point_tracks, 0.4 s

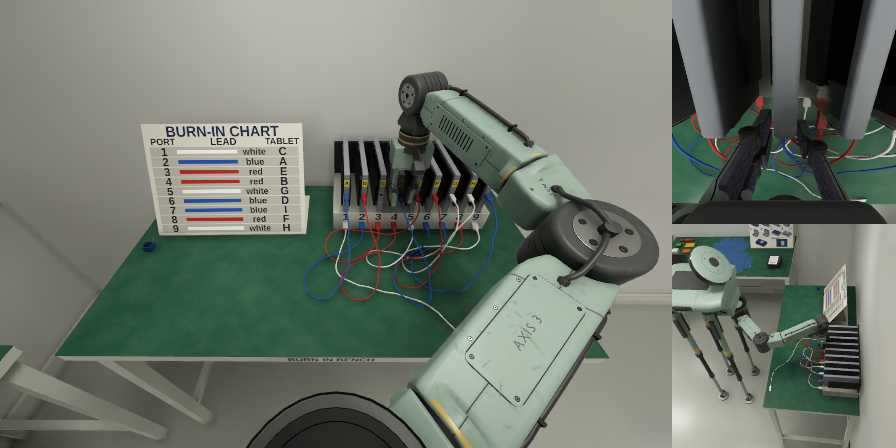R 166 -71 674, 1 72 69, 100 -1 0, 29. Base. Head 0 43. Camera 1352, 0 -73 -69
0: (409.3, 152.0, 0.591)
1: (390.9, 195.1, 0.674)
2: (410.1, 194.9, 0.674)
base: (0.000, 0.000, 0.000)
head: (0.002, 0.759)

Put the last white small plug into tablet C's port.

0: (427.7, 149.6, 0.540)
1: (405.2, 195.6, 0.625)
2: (426.5, 197.3, 0.620)
